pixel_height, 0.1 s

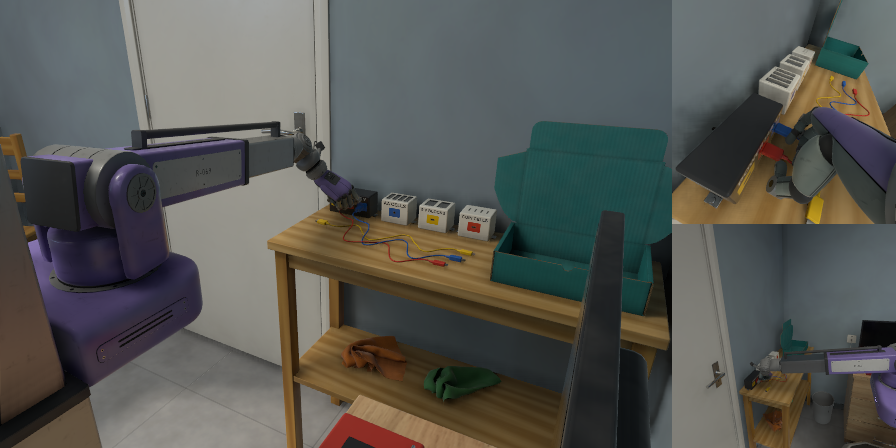R 19 492 1346, 12 91 40, 88 9 -47, 12, tips 17 26 104, 17 71 106, 6 36 87, -9 32 78, -18 32 70. Base. Camera 531, 0 38 93, 100 1 0

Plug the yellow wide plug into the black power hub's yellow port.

R341205043501482499499t500500500i500498499m500500500r500500500l501500500 B500500500
